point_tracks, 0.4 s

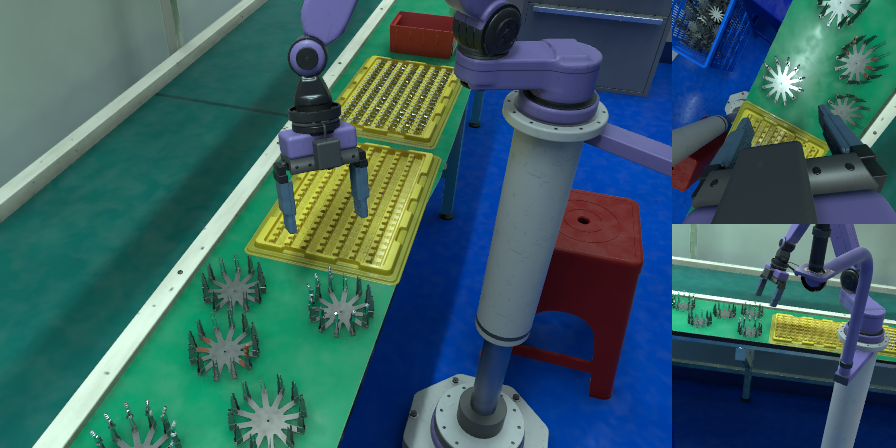R -14 -13 869, 10 93 37, -93 21 -29, 94. Camera 673, 0 -78 -62
0: (315.7, 129.4, 0.825)
1: (362.7, 205.6, 0.886)
2: (286.0, 222.5, 0.853)

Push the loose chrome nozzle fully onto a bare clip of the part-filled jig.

done
